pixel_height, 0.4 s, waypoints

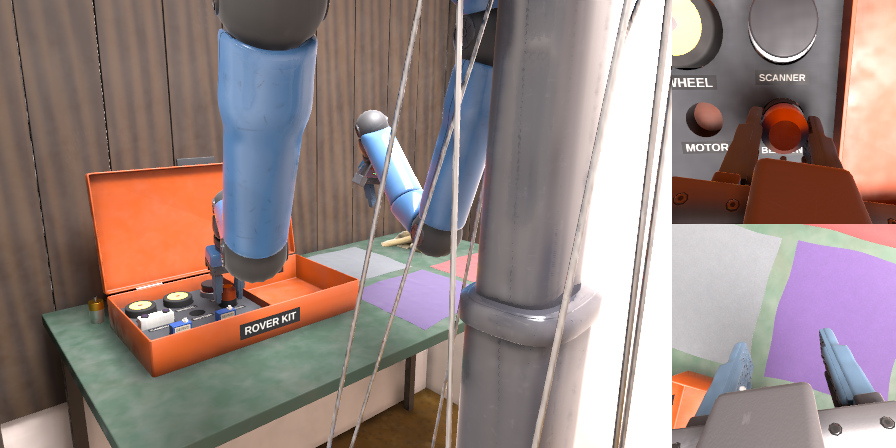R 129 247 1246, 21 88 43, 90 0 -44, 63. L -244 424 1049, -12 97 22, 87 0 49, 38. Base. Camera 492, 0 24 97, 100 -1 0

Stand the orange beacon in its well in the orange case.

R384201244 L227297058500500500490
